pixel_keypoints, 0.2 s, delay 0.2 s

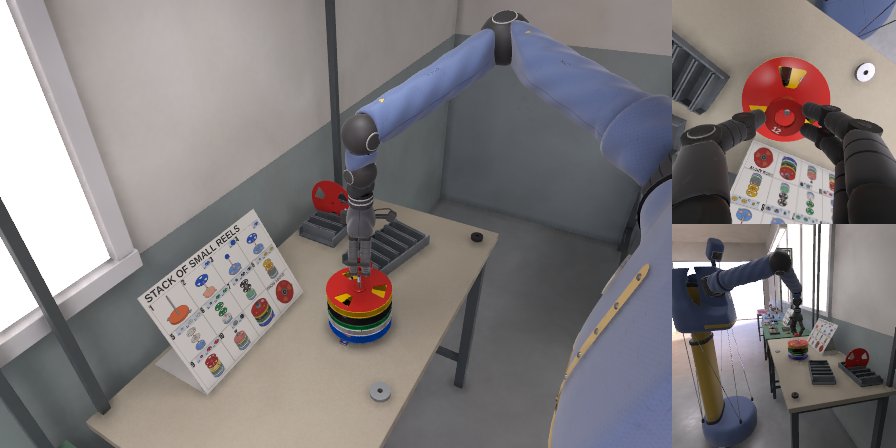R 66 96 1264, 4 82 57, -13 57 -81, 46, tips 0 -36 176, 15 33 178, -15 33 177. Base. Camera 1040, -4 -81 -58

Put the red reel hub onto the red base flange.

R522519520524565513521584523t500513498i500490498m500490498 B500500500
